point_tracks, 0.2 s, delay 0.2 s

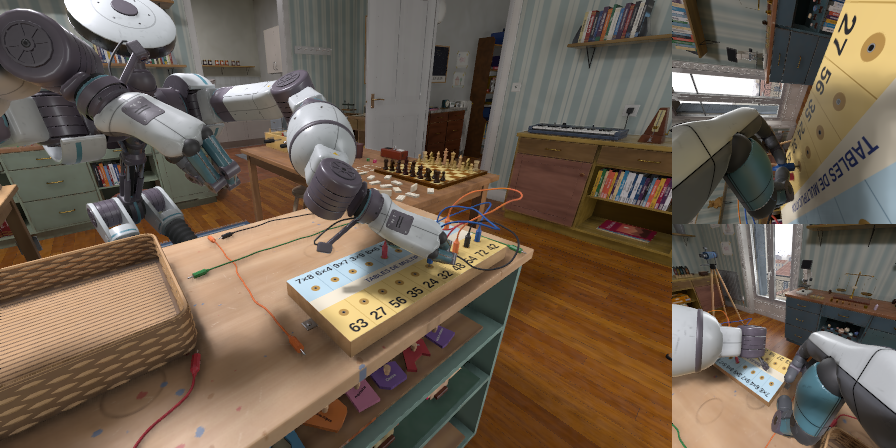R -188 -60 491, 29 63 72, 82 23 -53, 11, tips 24 36 133, 26 81 135, 9 54 93. L 196 61 611, 57 35 74, -73 -20 66, 0, tips 24 -43 133, 28 -68 136, 9 -56 78. Camera 372, -2 -91 -41
0: (167.6, 121.2, 0.404)
1: (213.0, 184.3, 0.499)
2: (224.7, 187.4, 0.482)
3: (0.024, 0.036, 0.133)
4: (0.026, 0.081, 0.135)
5: (0.009, 0.054, 0.093)
10: (408.9, 233.7, 0.522)
11: (427.6, 251.7, 0.618)
12: (436.9, 254.4, 0.605)
13: (0.024, -0.043, 0.133)
14: (0.028, -0.068, 0.136)
15: (0.009, -0.056, 0.078)

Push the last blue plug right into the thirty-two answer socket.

0: (167.8, 121.5, 0.404)
1: (213.0, 184.5, 0.499)
2: (224.9, 187.6, 0.482)
10: (408.5, 237.1, 0.524)
11: (427.1, 254.6, 0.619)
12: (436.4, 257.3, 0.606)
13: (0.025, -0.053, 0.128)
14: (0.029, -0.058, 0.130)
